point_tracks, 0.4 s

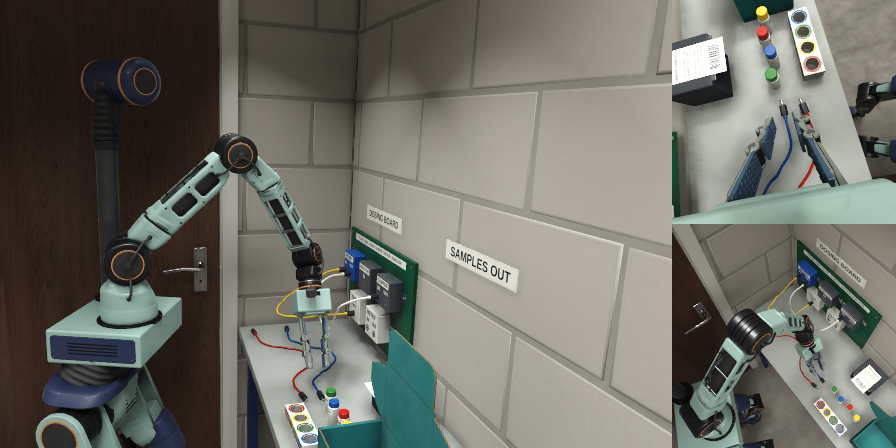R -50 356 1392, 11 96 -27, -94 1 -33, 31. Base. Camera 700, 4 -98 -19
0: (311.7, 312.8, 1.425)
1: (325.3, 357.6, 1.401)
2: (306.6, 359.4, 1.384)
base: (0.000, 0.000, 0.000)

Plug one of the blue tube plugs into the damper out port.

0: (311.9, 321.8, 1.421)
1: (325.8, 366.8, 1.398)
2: (307.0, 369.0, 1.381)
